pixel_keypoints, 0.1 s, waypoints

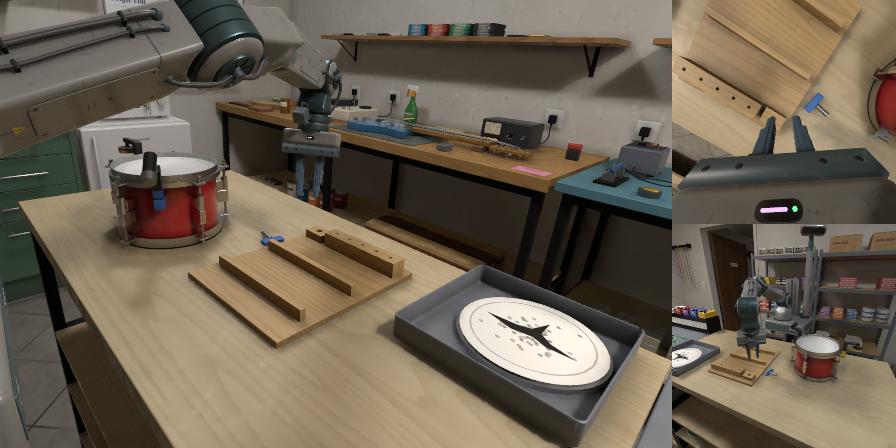R -58 -69 856, -10 98 19, -99 -12 12, 24. Base. Camera 381, 6 -93 -37

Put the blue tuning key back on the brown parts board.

R477371502468460486454452511 B500500500
